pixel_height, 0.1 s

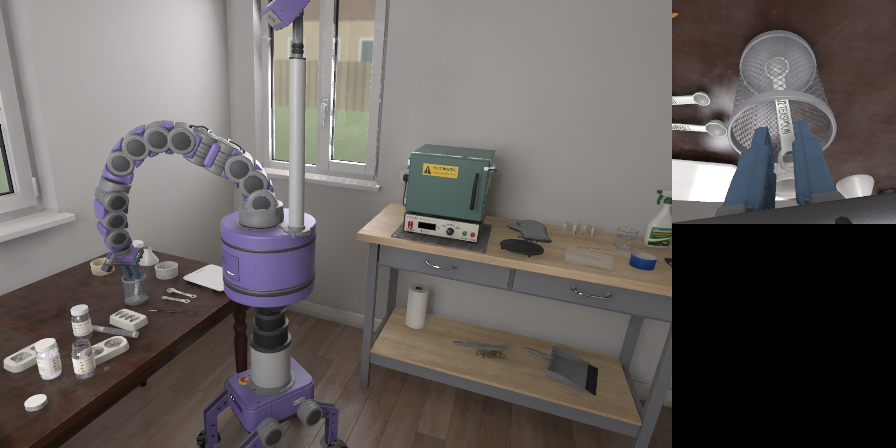R -720 714 1452, 4 92 40, -100 2 5, 19. Base. Camera 820, 1 32 95, 100 -4 0

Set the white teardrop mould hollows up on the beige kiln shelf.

R131266139500500500500 B500500500
